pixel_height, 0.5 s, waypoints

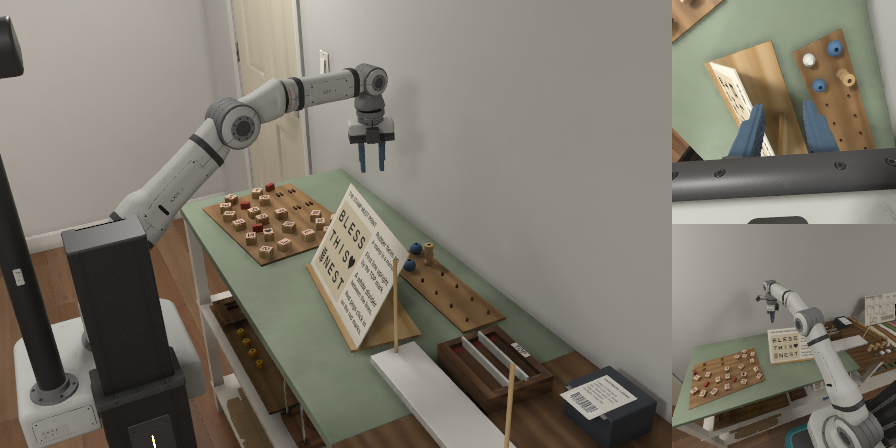R 55 696 1649, 0 100 -1, 100 0 8, 36. Base. Camera 978, -2 46 89, 100 5 0

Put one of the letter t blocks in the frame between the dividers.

R371165283 B613500500
